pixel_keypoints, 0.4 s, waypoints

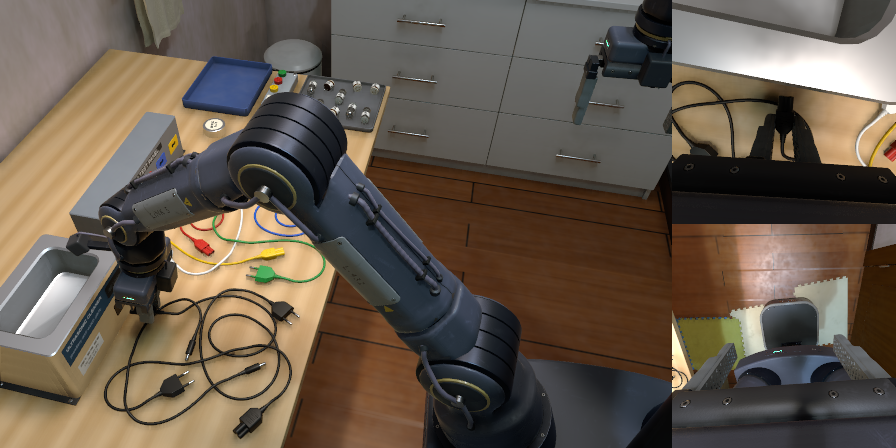R 393 -144 811, 0 69 72, 99 12 -11, 110. L -295 134 945, -14 67 73, 13 -72 68, 19. Camera 1712, 0 -69 -73

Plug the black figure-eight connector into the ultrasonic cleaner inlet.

R820221500736334500835348500 L306554499317615494311630508
